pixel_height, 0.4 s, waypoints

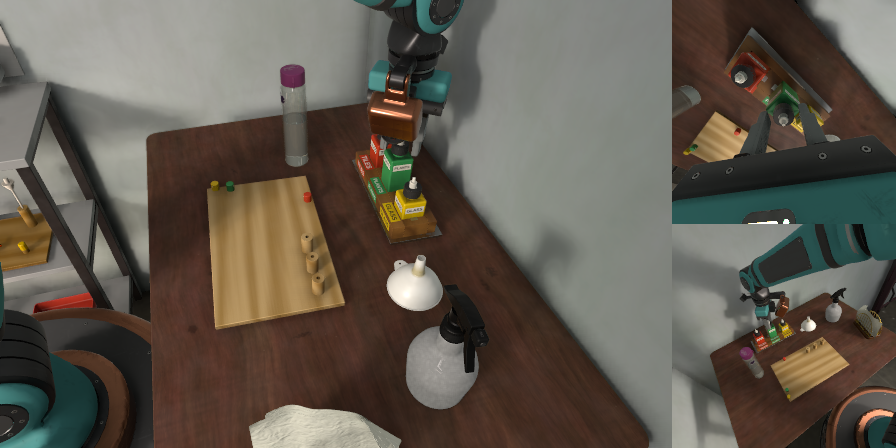R 112 409 605, 0 100 0, 94 0 -34, 40. Camera 522, 1 70 72, 100 -2 0

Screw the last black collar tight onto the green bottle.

R399142113500386500500
